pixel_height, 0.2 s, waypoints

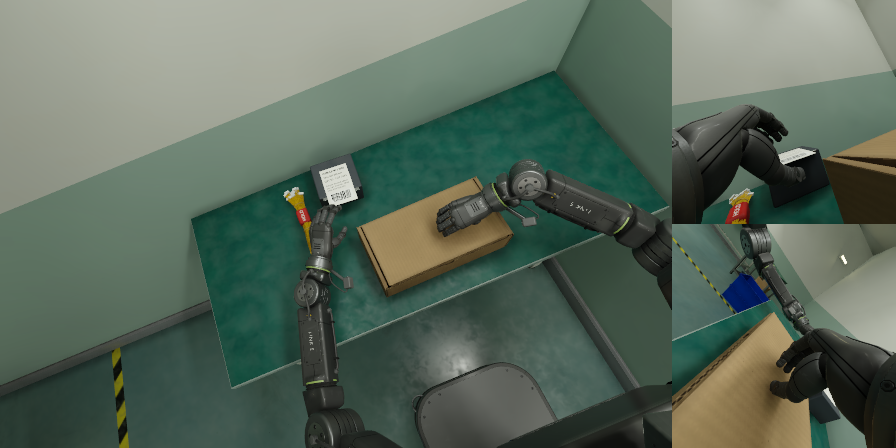R 144 892 349, -34 94 3, -86 -30 -41, 19, tips 11 24 104, 17 56 106, 3 56 105, -10 56 102, -23 58 92. L -119 899 394, 41 50 77, 18 78 -60, 48, tips 13 -9 104, 17 -70 105, 4 -69 105, -11 -71 103, -23 -72 92. Base. Camera 1002, -13 91 39, 99 14 0

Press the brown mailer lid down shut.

R450229109500501501502t499498500i500500500m500499500r500499500l500501500 L343213084501493500499t499500500i500499500m500500500r500500500l499499500 B500499500
